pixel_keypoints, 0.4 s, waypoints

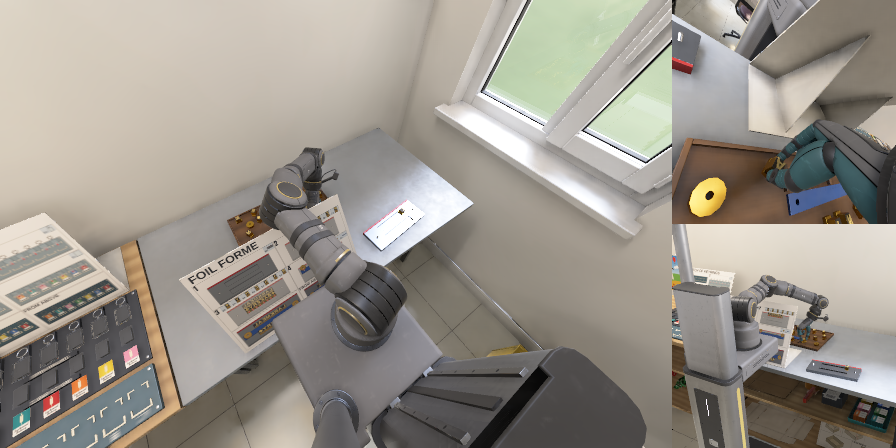R -73 -24 875, 0 54 84, -11 84 -53, 5, tips 13 26 105, 13 52 106, 6 37 58. Base. Head -34 58. Camera 766, 0 -54 -84

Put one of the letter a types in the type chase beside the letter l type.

R476448465479479465479484472t501506498i501494498m500500498
